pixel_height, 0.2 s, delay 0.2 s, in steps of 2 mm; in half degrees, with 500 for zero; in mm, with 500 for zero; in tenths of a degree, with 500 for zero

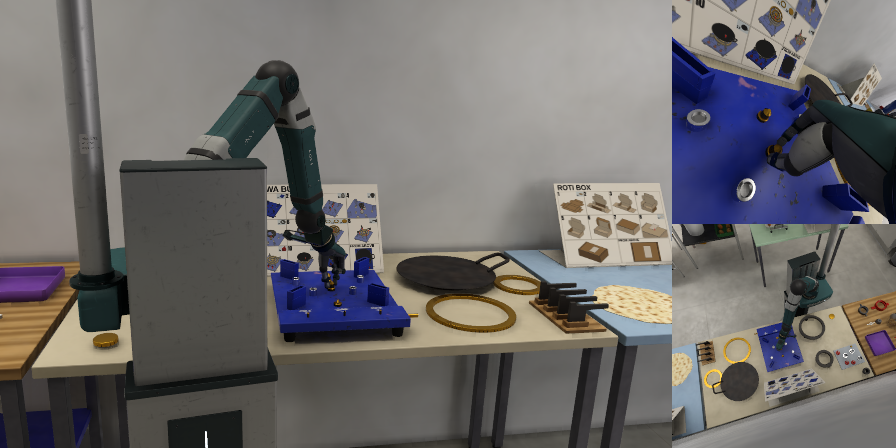R 4 580 1532, 0 100 0, 62 0 79, 8, tips 17 30 124, 16 62 126, 6 45 69. Base. Camera 1464, 1 26 97, 100 -3 0

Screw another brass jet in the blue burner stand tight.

R331281442500500500493t486506500i513494500m500500499 B500500500
